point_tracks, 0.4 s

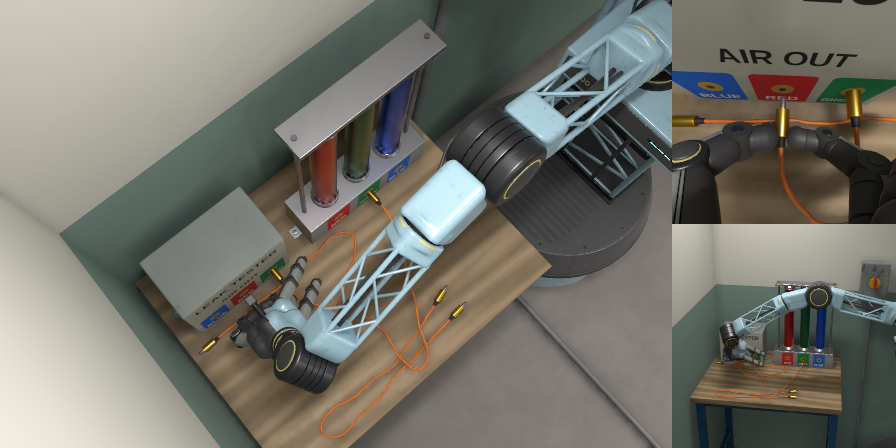R -158 174 1409, -38 -23 90, 77 -61 18, 7, tips 0 -17 159, 30 126 156, 0 12 160, -30 125 157. Base. Camera 1448, 0 -29 -96
0: (275.8, 329.4, 1.301)
1: (252.6, 312.2, 1.406)
2: (263.0, 304.0, 1.411)
3: (0.000, -0.017, 0.159)
4: (0.030, 0.126, 0.156)
5: (0.000, 0.012, 0.160)
6: (-0.030, 0.125, 0.157)
base: (0.000, 0.000, 0.000)

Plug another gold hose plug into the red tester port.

0: (272.7, 326.3, 1.302)
1: (251.2, 308.4, 1.408)
2: (259.0, 302.3, 1.412)
3: (0.000, 0.006, 0.142)
5: (0.000, -0.021, 0.133)
6: (-0.030, 0.127, 0.156)
